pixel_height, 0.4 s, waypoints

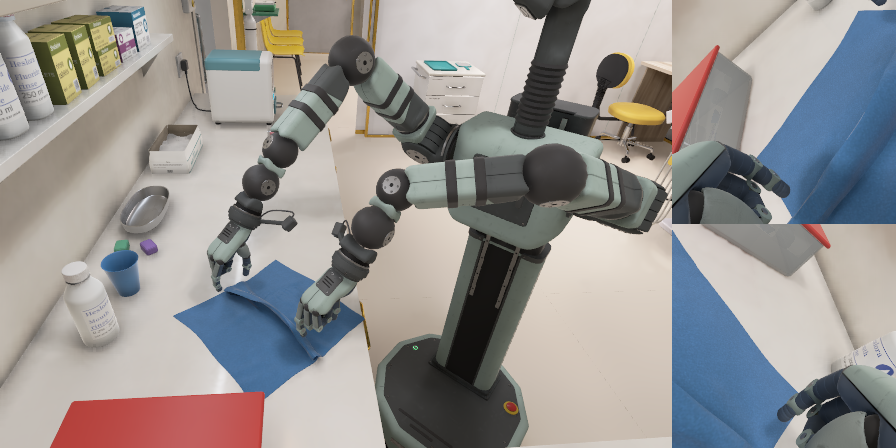R -184 560 615, 0 100 1, -68 1 -73, 34, tips 13 8 105, 13 71 105, 5 36 62, -8 34 56. L -8 555 501, 0 100 2, 79 -1 61, 34, tips 12 -8 104, 13 -71 105, 6 -37 62, -8 -33 55. Camera 610, 2 56 83, 100 -4 0

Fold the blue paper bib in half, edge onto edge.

R221303050499531500501t500499499i500500500m499500500r500500499 L324291056500554500501t500500500i500500500m500500500r500500500
